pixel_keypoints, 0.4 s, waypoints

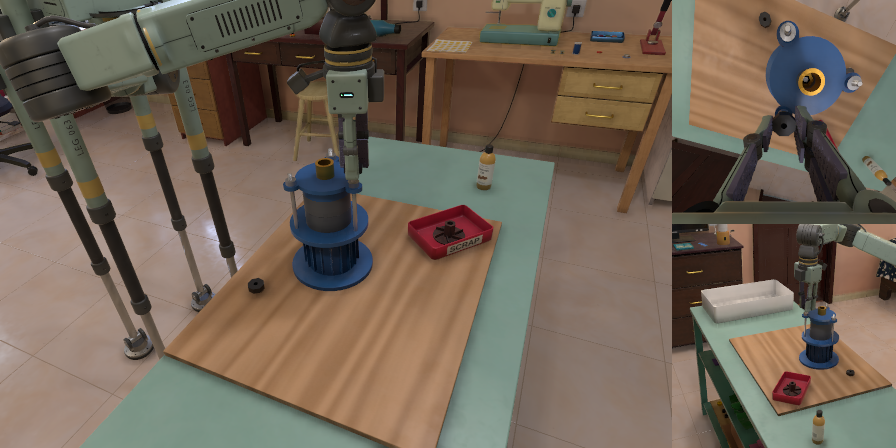R 26 -95 693, 6 81 58, 11 -58 80, 27. Base. Camera 572, -6 -81 -58

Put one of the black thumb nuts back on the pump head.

R513303510516421525516411494 B500500500
